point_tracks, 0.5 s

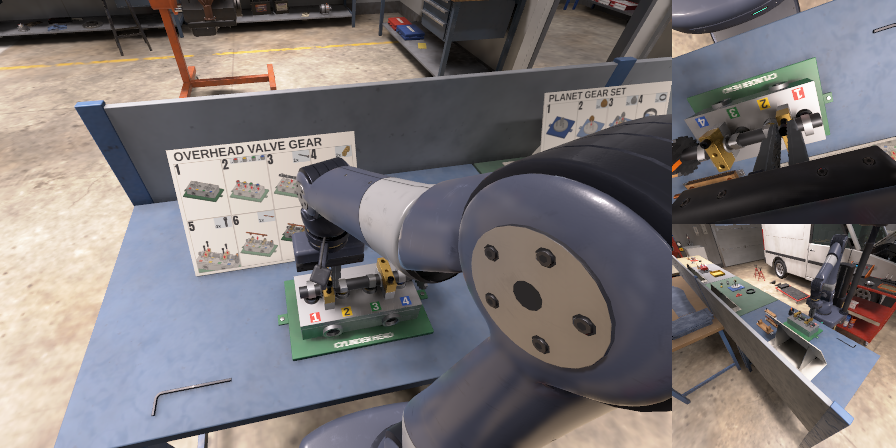R -13 105 606, 0 69 72, -98 14 -14, 12. Base. Head -11 46. Camera 666, 0 -70 -72
0: (326.8, 237.0, 0.519)
1: (336.2, 278.7, 0.608)
2: (319.4, 281.5, 0.603)
base: (0.000, 0.000, 0.000)
head: (-0.200, 0.801)

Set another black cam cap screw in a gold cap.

0: (327.2, 242.4, 0.529)
1: (333.4, 283.2, 0.616)
2: (322.9, 285.0, 0.614)
